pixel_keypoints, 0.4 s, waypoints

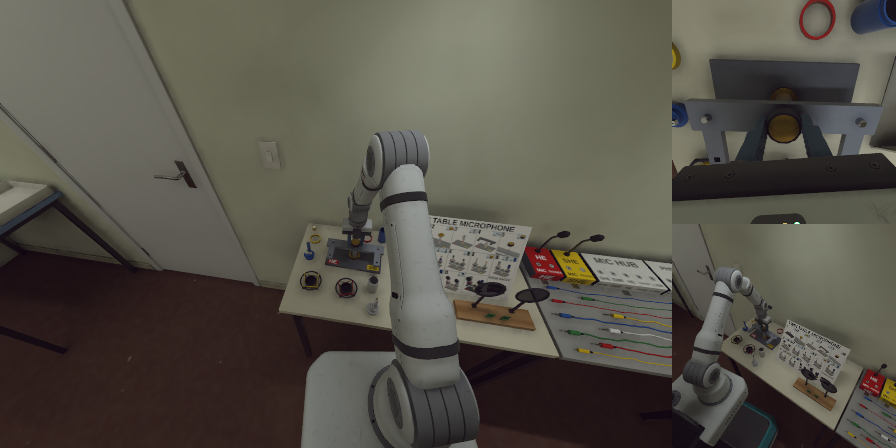R 81 77 950, 0 69 73, 100 6 -5, 39. Base. Camera 848, 0 -69 -72

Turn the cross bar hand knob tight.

R520496500515520513521533486 B501500499
